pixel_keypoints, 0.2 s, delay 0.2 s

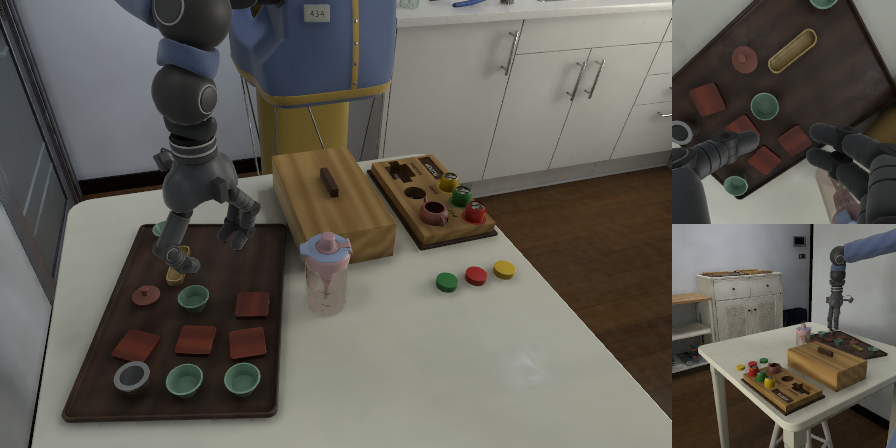R -193 45 767, -3 78 62, 61 -48 63, 55, tips 0 -40 166, 15 38 165, -15 37 165. Camera 636, 3 -78 -62

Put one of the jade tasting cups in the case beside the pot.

R343500527336609522374567526t500500498i500500501m500501500
